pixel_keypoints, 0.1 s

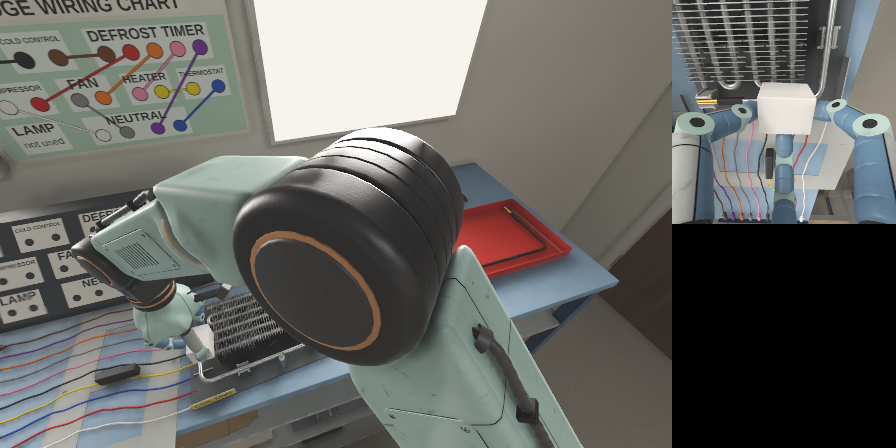R -269 214 547, 0 72 69, -16 68 -72, 38, tips 0 -33 147, 30 20 147, -11 7 141. Base. Camera 633, 0 -72 -69

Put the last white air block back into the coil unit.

R319631517351664505341699525t500514496i487483494m501499499 B500500500
